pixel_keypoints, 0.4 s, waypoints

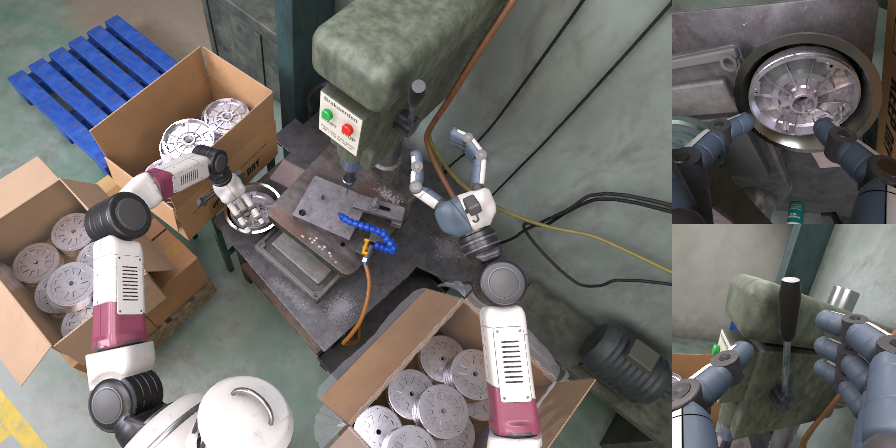R 167 -120 778, -36 -91 20, 90 -39 -18, 50, tips 0 -34 145, 23 34 146, 0 33 147, -23 33 147. L -282 -59 1417, 18 45 87, -53 -71 47, 48, tips 0 34 144, 23 -103 129, 0 -32 146, -23 -102 130. Camera 1403, 6 -45 -89

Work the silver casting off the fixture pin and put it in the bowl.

R630489502578404502621375500t500500500i500501500m500501500r500500500 L373444436388459445397489441t500500500i500501500m500500500r500499499
